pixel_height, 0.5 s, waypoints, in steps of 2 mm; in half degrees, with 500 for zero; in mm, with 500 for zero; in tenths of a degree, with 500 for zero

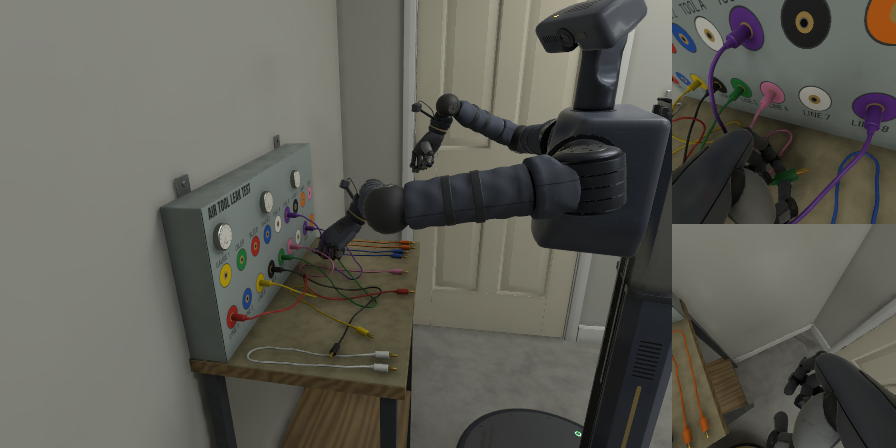R 261 320 1299, -14 85 -50, -40 42 82, 11, tips 17 28 106, 17 66 108, 6 43 74, -10 40 66, -22 39 60. L -35 488 1042, -12 94 31, 83 -7 55, 0, tips 18 -36 105, 19 -58 107, 6 -43 68, -10 -40 61, -21 -40 55. Base. Camera 1369, -2 35 94, 100 5 0

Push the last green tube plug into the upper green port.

R420172525500500500499t500500500i500500500m500500500l500500500 L324248468519481483500t502480488i504520488m500499495r500499495l500500497
